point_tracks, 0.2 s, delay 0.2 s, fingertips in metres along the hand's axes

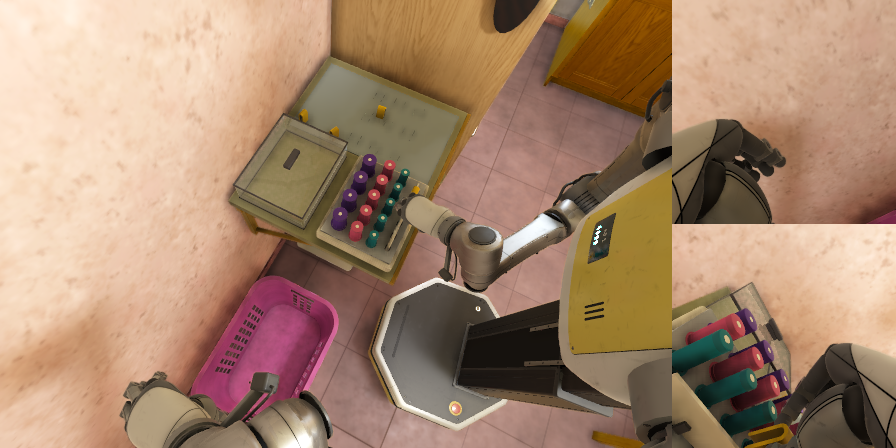R 176 -35 900, -3 -20 98, -84 -52 -13, 5, tips 16 35 134, 17 64 135, 7 48 68, -11 46 60. L -198 246 509, -3 37 93, 94 34 -11, 104, tips 9 10 133, 25 -112 135, 6 -113 135, -11 -113 131. Base. Camera 950, 3 -37 -93
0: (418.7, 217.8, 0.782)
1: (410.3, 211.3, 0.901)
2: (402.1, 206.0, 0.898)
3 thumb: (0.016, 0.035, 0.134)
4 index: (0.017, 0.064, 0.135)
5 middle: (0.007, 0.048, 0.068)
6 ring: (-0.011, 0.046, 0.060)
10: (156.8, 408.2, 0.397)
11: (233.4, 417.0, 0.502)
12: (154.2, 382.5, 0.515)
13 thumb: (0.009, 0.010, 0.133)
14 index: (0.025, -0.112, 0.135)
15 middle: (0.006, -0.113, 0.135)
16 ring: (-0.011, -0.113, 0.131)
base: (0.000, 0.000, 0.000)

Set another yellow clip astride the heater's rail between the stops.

0: (415.8, 221.5, 0.804)
1: (407.6, 214.6, 0.922)
2: (401.1, 210.4, 0.920)
3 thumb: (0.017, 0.048, 0.130)
4 index: (0.019, 0.054, 0.132)
6 ring: (-0.011, 0.045, 0.061)
10: (157.0, 408.1, 0.397)
11: (233.5, 417.0, 0.502)
12: (154.2, 382.5, 0.515)
